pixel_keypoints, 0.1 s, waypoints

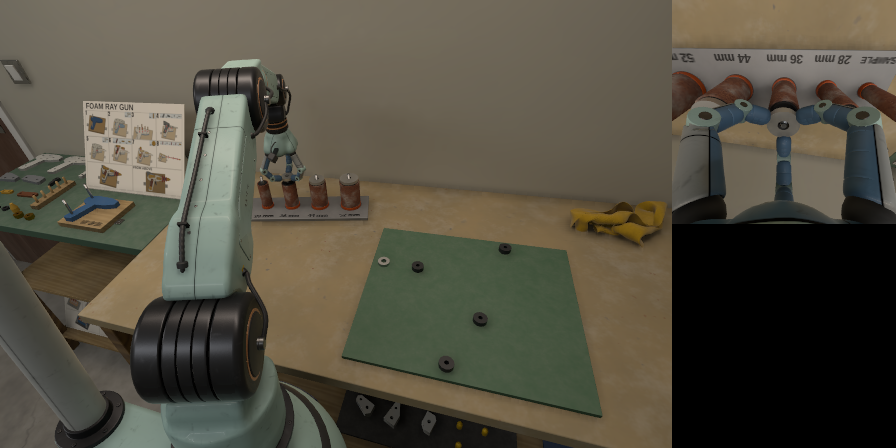R -139 -131 1083, 10 78 62, -81 -30 50, 31, tips 0 -25 132, 21 11 132, -20 11 132. Base. Camera 664, -9 -78 -62

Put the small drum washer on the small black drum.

R444380507457438511447434504t500502499i495498498m504497498 B500500500
